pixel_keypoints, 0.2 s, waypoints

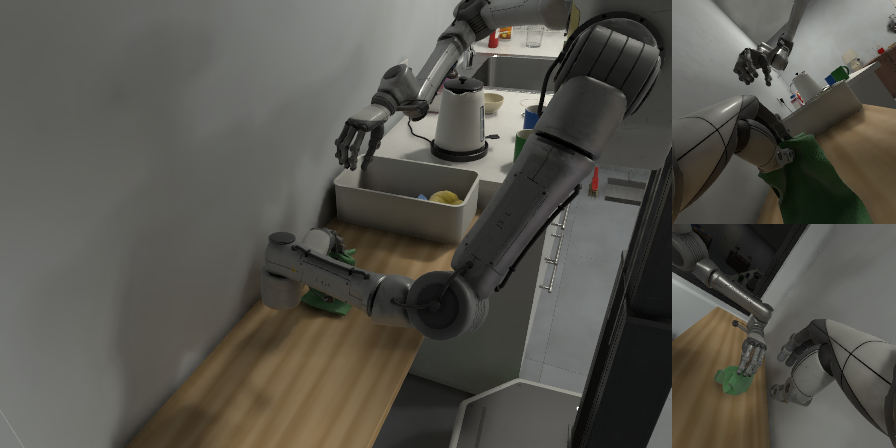R 53 -141 1221, -23 95 22, -63 3 -78, 39, tips 14 23 134, 25 78 136, 6 79 135, -11 79 131. L -1 74 1198, 30 27 91, -24 95 -20, 6, tips 17 -40 134, 26 -62 135, 6 -63 135, -11 -57 132. Camera 818, -6 -84 -54

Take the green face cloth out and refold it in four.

R534334499528410498515408502t500500500i500500499m500501500r500500500 L483524506499549506501537505t502481493i498512495m499506498r500501500
